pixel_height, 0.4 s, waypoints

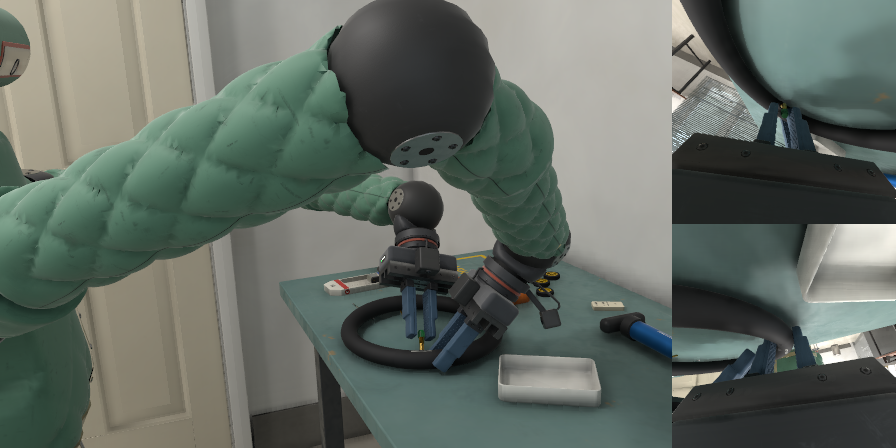R 119 408 865, -64 77 -4, 7 0 -100, 24. L 98 389 915, -7 72 -69, 94 28 19, 18. Camera 426, -2 24 97, 100 6 0

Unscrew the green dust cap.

R440355017500500500476 L420330036492573428500
